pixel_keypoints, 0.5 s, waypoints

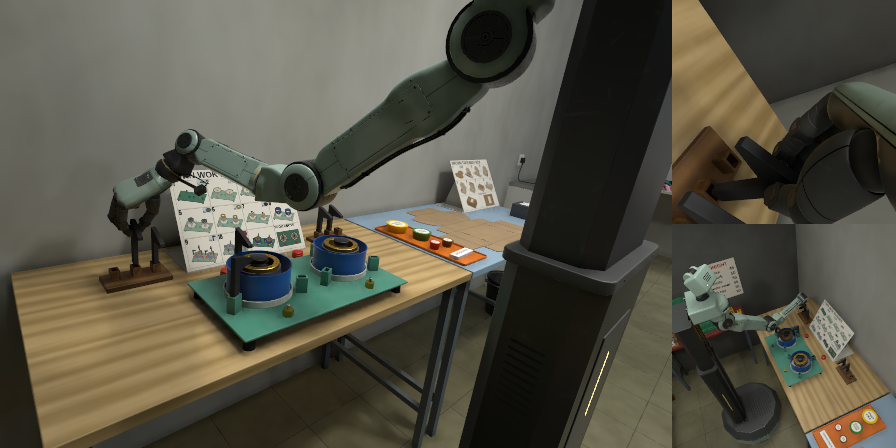R -515 9 972, -38 74 55, -74 12 -66, 6, tips 20 44 148, 30 69 150, 9 69 149, -14 50 71. Base. Camera 503, 10 -95 -30

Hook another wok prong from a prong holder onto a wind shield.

R310392473309452473301453478t503528488i498486494m498487493r500502496 B499500500
